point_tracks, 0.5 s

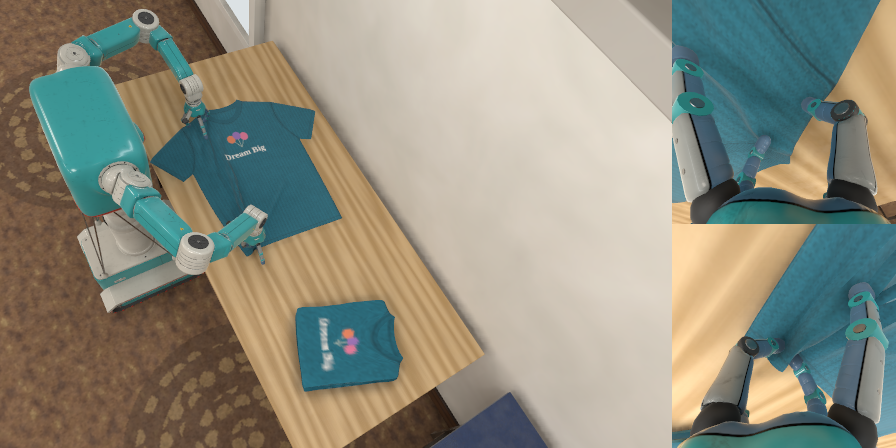R -309 76 1805, -17 45 88, 85 -39 36, 7, tips 0 -8 121, 83 0 118, 0 12 121, -81 0 120. L -578 -423 2014, -16 46 87, -85 39 -36, 53, tips 0 34 123, 95 0 109, 0 -32 123, -95 0 110. Base. Camera 1691, 16 -45 -88
0: (252.7, 229.2, 1.700)
1: (248.8, 244.9, 1.801)
2: (255.4, 242.0, 1.810)
3: (0.000, -0.008, 0.121)
4: (0.083, 0.000, 0.118)
5: (0.000, 0.012, 0.121)
6: (-0.081, 0.000, 0.120)
10: (192.9, 101.6, 1.909)
11: (187.4, 124.0, 2.001)
12: (204.1, 118.5, 2.027)
13: (0.000, 0.034, 0.123)
14: (0.095, 0.000, 0.109)
15: (0.000, -0.032, 0.123)
16: (-0.095, 0.000, 0.110)
base: (0.000, 0.000, 0.000)

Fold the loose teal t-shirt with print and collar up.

0: (254.1, 228.6, 1.704)
1: (249.8, 244.4, 1.803)
2: (257.1, 241.3, 1.814)
3: (0.000, -0.008, 0.122)
4: (0.092, 0.000, 0.112)
5: (0.000, 0.014, 0.122)
6: (-0.092, 0.000, 0.112)
10: (193.1, 101.9, 1.910)
11: (186.7, 124.6, 2.000)
12: (205.2, 118.5, 2.029)
13: (0.000, 0.037, 0.124)
14: (0.096, 0.000, 0.109)
15: (0.000, -0.037, 0.123)
16: (-0.096, 0.000, 0.109)
